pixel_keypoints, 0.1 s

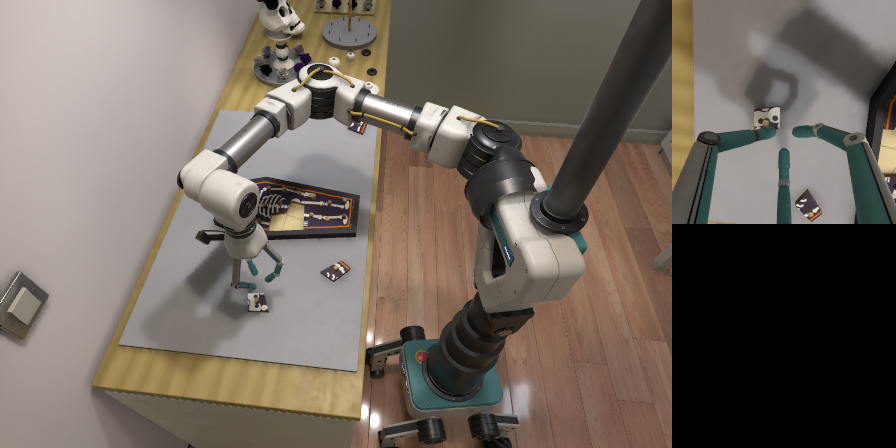R -178 125 957, 1 59 81, 48 -71 51, 26, tips 0 -19 200, 17 10 199, -17 10 200. Base. Camera 920, -1 -60 -80

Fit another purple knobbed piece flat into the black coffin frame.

R408560490412612492422590489t500500500i499500500m501499500 B500500500
